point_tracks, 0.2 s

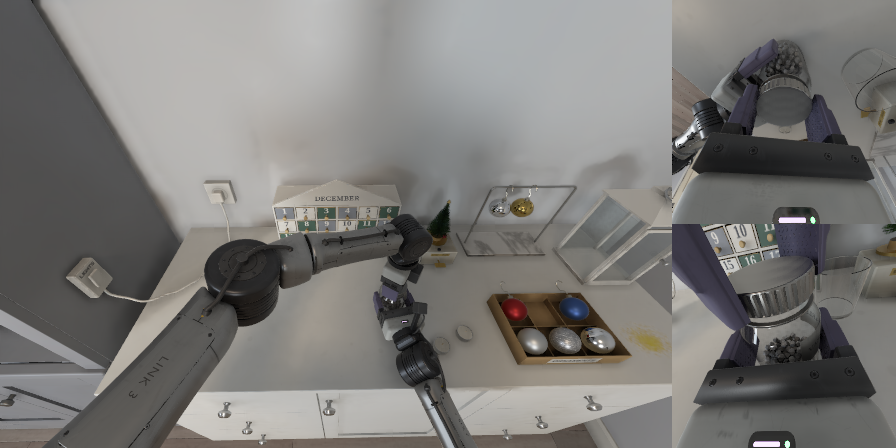R 150 197 692, -19 -66 72, 98 -13 14, 71. L 151 153 645, 1 73 68, 55 -57 61, 59. Base. Camera 1524, 0 -73 -68
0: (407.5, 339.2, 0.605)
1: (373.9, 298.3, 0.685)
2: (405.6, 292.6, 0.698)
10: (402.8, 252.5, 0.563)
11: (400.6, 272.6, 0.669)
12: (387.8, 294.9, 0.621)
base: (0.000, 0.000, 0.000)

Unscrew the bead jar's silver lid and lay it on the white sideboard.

0: (407.7, 339.8, 0.604)
1: (375.8, 298.4, 0.685)
2: (404.1, 293.3, 0.697)
10: (402.4, 252.6, 0.563)
11: (393.3, 272.2, 0.670)
12: (394.8, 295.5, 0.619)
